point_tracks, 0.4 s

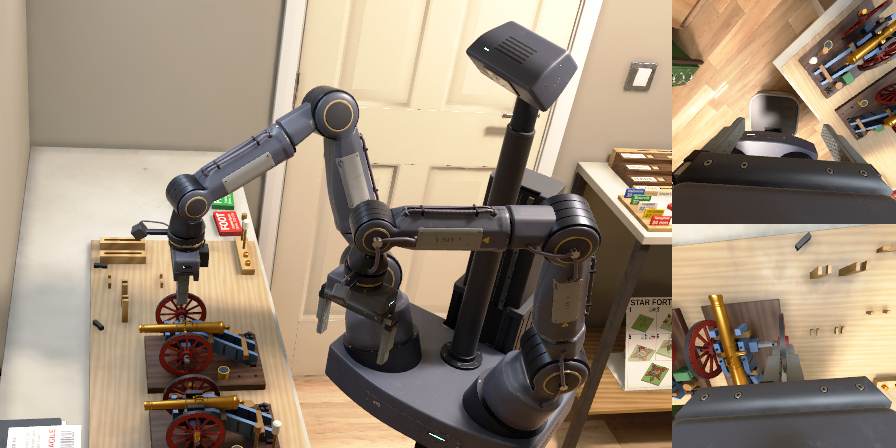R -301 140 1837, -14 85 51, -21 -53 82, 6. L 27 195 1573, -14 85 51, -83 -38 41, 110. Base. Camera 1208, 14 -85 -50
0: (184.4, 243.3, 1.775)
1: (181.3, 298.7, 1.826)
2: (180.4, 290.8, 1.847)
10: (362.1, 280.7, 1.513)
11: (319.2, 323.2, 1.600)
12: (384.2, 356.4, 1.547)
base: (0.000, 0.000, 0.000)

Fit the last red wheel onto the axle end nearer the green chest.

0: (185.0, 246.5, 1.767)
1: (181.7, 301.1, 1.819)
2: (181.0, 295.0, 1.836)
10: (362.1, 280.8, 1.513)
11: (319.1, 323.2, 1.600)
12: (384.1, 356.5, 1.547)
